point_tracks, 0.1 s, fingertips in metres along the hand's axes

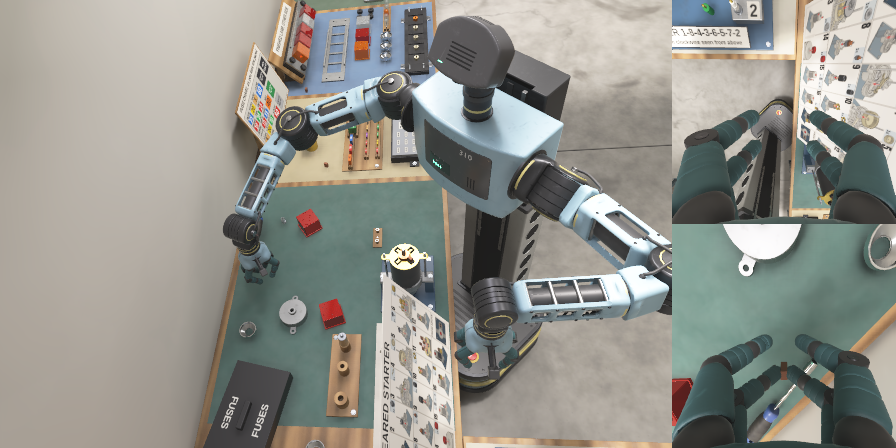R -210 141 1540, 15 58 80, -86 47 -18, 22, tips 19 -19 131, 19 19 131, -19 9 128, -19 -9 128. L 296 259 1061, 15 58 80, -99 3 17, 50, tips 19 33 131, 19 -33 132, -19 -33 131, -19 34 131. Base. Camera 2124, -16 -58 -80
0: (250.5, 249.2, 1.444)
1: (268.6, 268.2, 1.543)
2: (255.7, 275.3, 1.536)
3 thumb: (0.019, -0.019, 0.131)
4 index: (0.019, 0.019, 0.131)
5 middle: (-0.019, 0.009, 0.128)
6 ring: (-0.019, -0.009, 0.128)
10: (488.4, 328.0, 0.965)
11: (465.6, 353.2, 1.067)
12: (502.0, 353.5, 1.055)
13 thumb: (0.019, 0.033, 0.131)
14 index: (0.019, -0.033, 0.132)
15 middle: (-0.019, -0.033, 0.131)
16 ring: (-0.019, 0.034, 0.131)
base: (0.000, 0.000, 0.000)

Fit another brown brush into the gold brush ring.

0: (253.3, 239.2, 1.399)
1: (272.2, 259.3, 1.498)
2: (259.1, 266.8, 1.491)
5 middle: (-0.019, -0.013, 0.116)
6 ring: (-0.019, 0.013, 0.116)
10: (488.5, 327.8, 0.965)
11: (465.6, 353.0, 1.067)
12: (502.2, 353.4, 1.055)
13 thumb: (0.019, 0.034, 0.130)
